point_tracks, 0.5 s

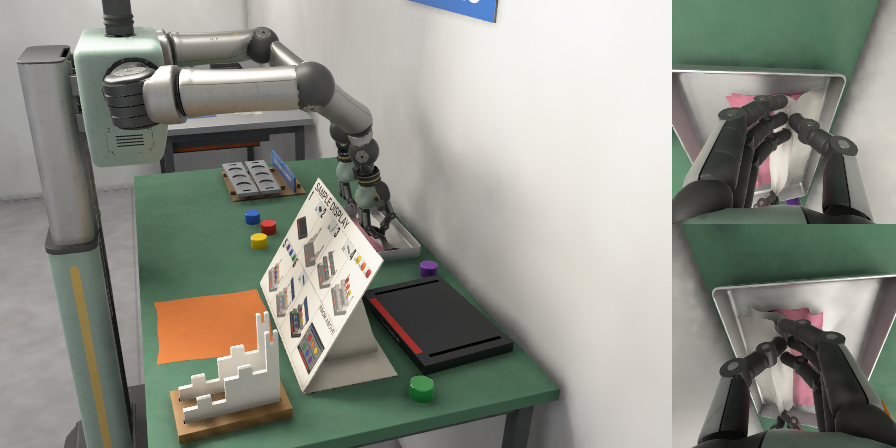R 115 19 1681, 20 86 47, -94 31 -16, 0, tips 0 -6 143, 23 2 145, 0 11 148, -23 1 146. L 68 -60 1855, 20 86 47, 94 -31 16, 0, tips 0 14 143, 23 -5 145, 0 -3 147, -23 4 145. Base. Camera 1617, 1 -90 -43
0: (370.7, 190.2, 1.624)
1: (381.8, 228.9, 1.682)
2: (374.9, 231.2, 1.679)
3: (0.000, -0.006, 0.143)
4: (0.023, 0.002, 0.145)
5: (0.000, 0.011, 0.148)
6: (-0.023, 0.001, 0.146)
10: (350.2, 165.7, 1.798)
11: (361.2, 201.4, 1.857)
12: (354.9, 203.5, 1.853)
13: (0.000, 0.014, 0.143)
14: (0.023, -0.005, 0.145)
15: (0.000, -0.003, 0.147)
16: (-0.023, 0.004, 0.145)
base: (0.000, 0.000, 0.000)

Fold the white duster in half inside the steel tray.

0: (364.4, 195.8, 1.625)
1: (374.8, 234.7, 1.683)
2: (367.8, 236.9, 1.679)
3: (0.000, -0.004, 0.142)
4: (0.023, 0.003, 0.146)
5: (0.000, 0.004, 0.145)
10: (345.6, 169.2, 1.798)
11: (356.0, 205.1, 1.857)
12: (349.7, 207.1, 1.853)
13: (0.000, 0.013, 0.143)
14: (0.023, -0.006, 0.145)
15: (0.000, 0.002, 0.145)
